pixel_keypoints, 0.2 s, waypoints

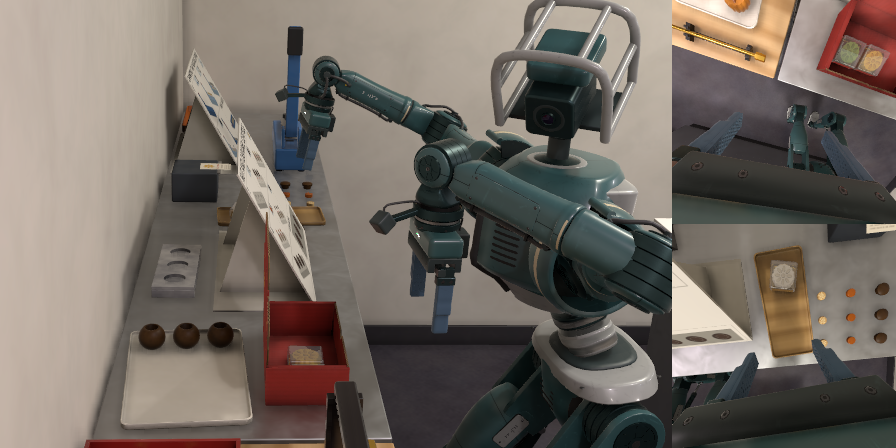R -72 -150 2175, -25 91 33, -21 -38 90, 75. L 130 115 1337, -6 94 34, -17 -34 92, 110. Base. Camera 1633, 5 -94 -34

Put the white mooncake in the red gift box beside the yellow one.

R459339511447422511446403512 L599502499579592500603651500 B500500500
